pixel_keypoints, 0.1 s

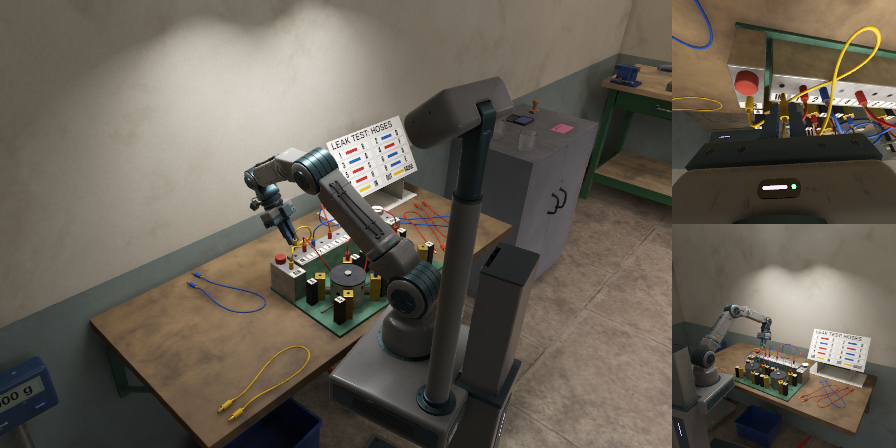R -137 49 1707, 45 87 21, 50 -44 74, 13. Base. Camera 1094, 1 -86 -52

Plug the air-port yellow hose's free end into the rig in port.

R438474501454525504458521499 B500500500
